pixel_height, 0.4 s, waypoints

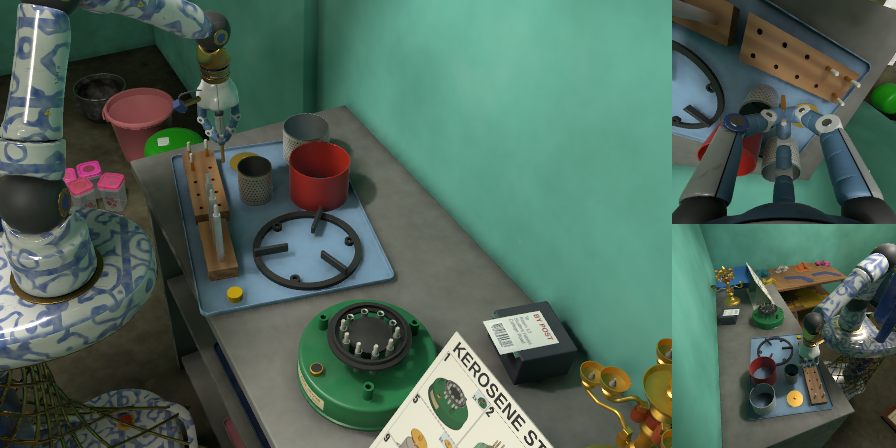R -216 891 1242, 0 100 0, -19 0 98, 2, tips 0 -9 146, 7 4 146, -8 4 146. Base. Camera 1052, 3 68 74, 100 -4 0

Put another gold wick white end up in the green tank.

R255162184500532500498t500511494i484492489m516491489 B500500500
